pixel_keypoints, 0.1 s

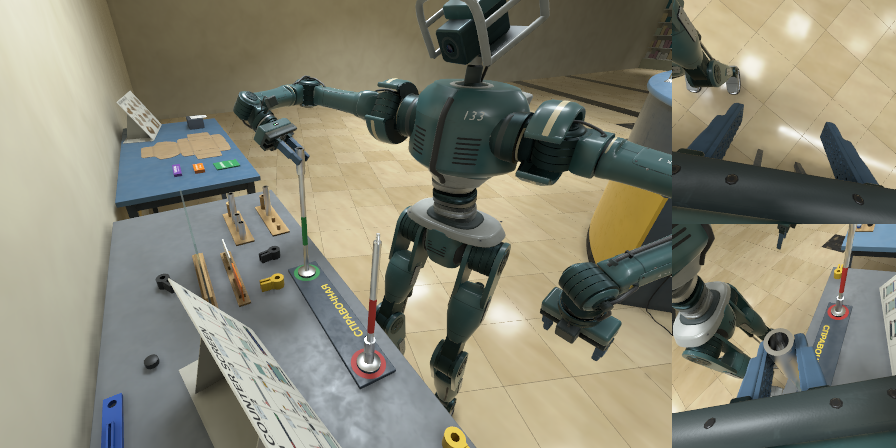R -93 -175 898, 71 69 -10, -53 45 -72, 23. L 477 231 685, 36 63 69, 58 42 -69, 82. Base. Camera 721, 0 -85 -52

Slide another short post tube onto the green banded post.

R433356501466399492462403510 B500500500
